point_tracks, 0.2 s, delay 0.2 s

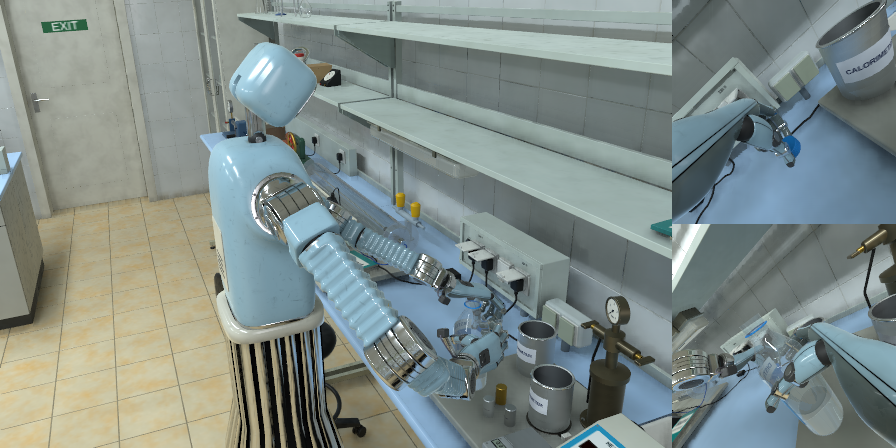R 315 263 1445, -38 -4 93, 91 -20 36, 85, tips 16 36 128, 25 136 127, 6 138 127, -11 139 122, -28 135 106. L 405 273 1667, 6 93 37, -97 15 -21, 32, tips 15 -66 127, 25 -115 128, 6 -114 128, -11 -106 122, -27 -109 106. Camera 927, -5 -93 -37
0: (498.7, 344.6, 1.334)
1: (448.6, 339.0, 1.426)
2: (485.2, 327.4, 1.464)
3: (0.016, 0.036, 0.128)
4: (0.025, 0.136, 0.127)
5: (0.006, 0.138, 0.127)
6: (-0.011, 0.139, 0.122)
7: (-0.028, 0.135, 0.106)
10: (483.1, 283.2, 1.622)
11: (473.3, 323.7, 1.661)
12: (490.6, 320.3, 1.672)
13: (0.015, -0.066, 0.127)
14: (0.025, -0.115, 0.128)
15: (0.006, -0.114, 0.128)
16: (-0.011, -0.106, 0.122)
17: (-0.027, -0.109, 0.106)

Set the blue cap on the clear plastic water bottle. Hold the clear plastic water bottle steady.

0: (498.8, 344.7, 1.334)
1: (451.3, 338.1, 1.428)
2: (482.7, 328.3, 1.461)
3: (0.016, 0.047, 0.130)
4: (0.024, 0.124, 0.128)
5: (0.006, 0.130, 0.128)
6: (-0.011, 0.137, 0.123)
7: (-0.028, 0.134, 0.107)
10: (485.6, 256.4, 1.562)
11: (477.7, 298.7, 1.602)
12: (490.3, 296.3, 1.610)
13: (0.017, -0.081, 0.124)
14: (0.024, -0.101, 0.125)
15: (0.006, -0.107, 0.126)
16: (-0.011, -0.107, 0.122)
